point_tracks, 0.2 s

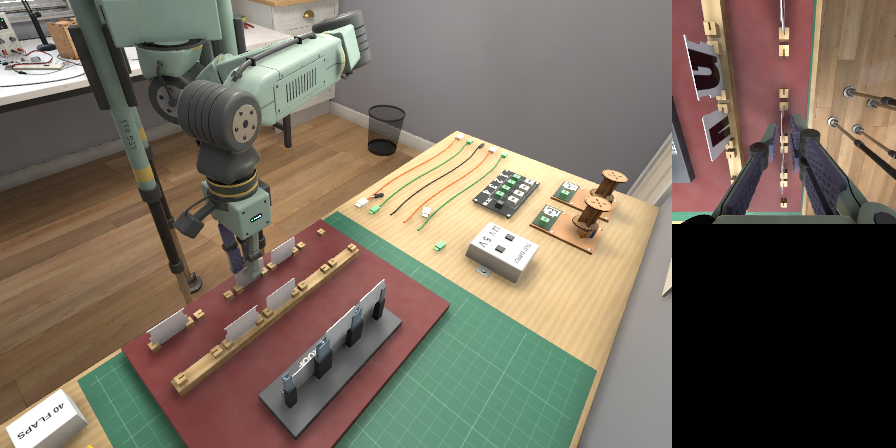R -140 62 560, -4 75 66, -73 -47 49, 16. Base. Camera 487, 4 -75 -66
0: (236.1, 202.7, 0.481)
1: (254.1, 268.1, 0.552)
2: (240.3, 256.2, 0.569)
base: (0.000, 0.000, 0.000)

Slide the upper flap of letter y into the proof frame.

0: (236.5, 202.5, 0.481)
1: (254.3, 268.1, 0.552)
2: (240.4, 256.2, 0.569)
